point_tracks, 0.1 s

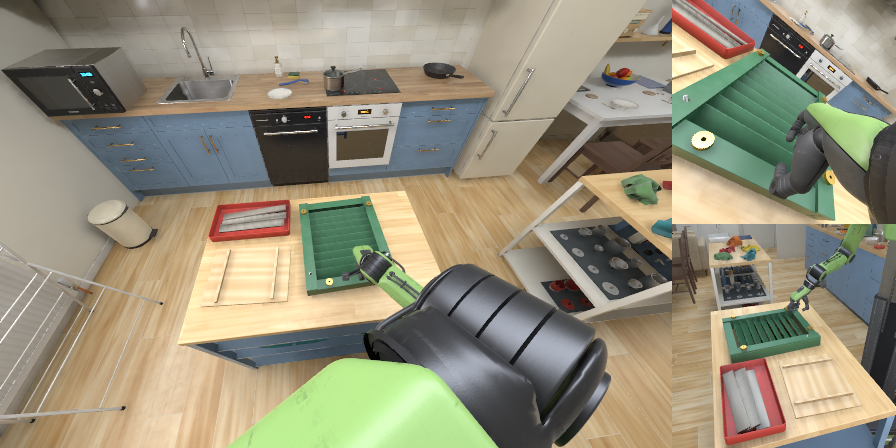R 80 156 801, 0 62 78, -11 -78 62, 23, tips 17 20 106, 17 73 108, 7 44 74, -10 40 66. Base. Head -35 52. Camera 818, 0 -62 -79
0: (360.4, 248.7, 0.707)
1: (358.5, 272.1, 0.788)
2: (356.4, 261.2, 0.815)
3: (0.017, 0.020, 0.106)
4: (0.017, 0.073, 0.108)
5: (0.007, 0.044, 0.074)
6: (-0.010, 0.040, 0.066)
base: (0.000, 0.000, 0.000)
head: (-0.609, 0.906)

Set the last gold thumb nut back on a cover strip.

0: (346.0, 253.3, 0.695)
1: (346.5, 276.4, 0.776)
2: (343.0, 265.6, 0.802)
3: (0.017, 0.021, 0.107)
5: (0.007, 0.043, 0.074)
head: (-0.608, 0.906)
